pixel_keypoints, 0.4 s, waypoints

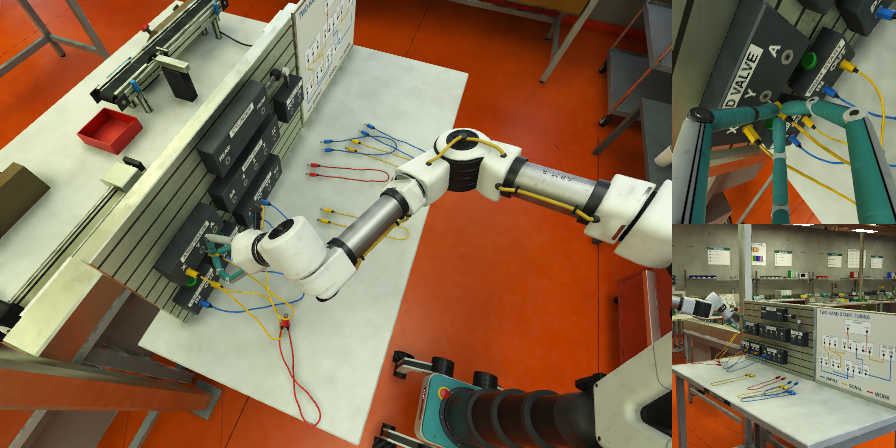R -259 69 735, -67 12 73, 65 57 50, 7, tips 0 -13 198, 9 -2 197, -9 -1 196. Base. Camera 899, 2 -49 -87

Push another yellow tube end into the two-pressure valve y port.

R399536501370535501382547504t500500500i480497492m520497492 B500500500
